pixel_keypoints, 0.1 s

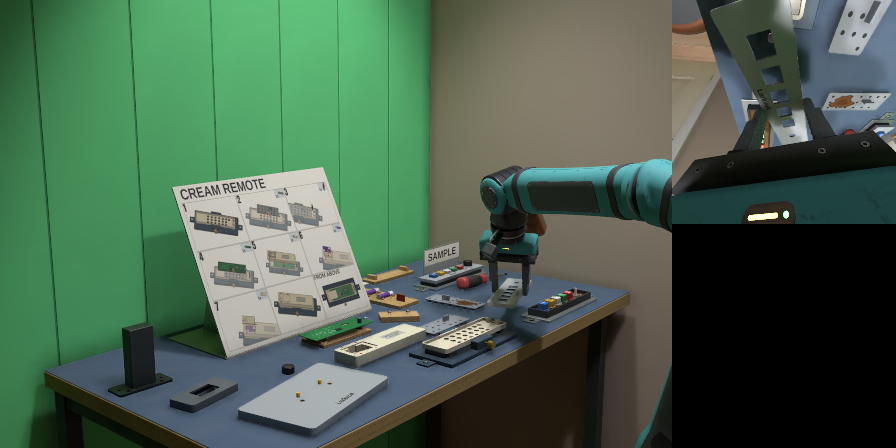R 363 131 1681, 13 88 46, -92 -7 38, 52. Camera 514, -1 -98 -18

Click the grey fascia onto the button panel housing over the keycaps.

R691513526709588523681583525
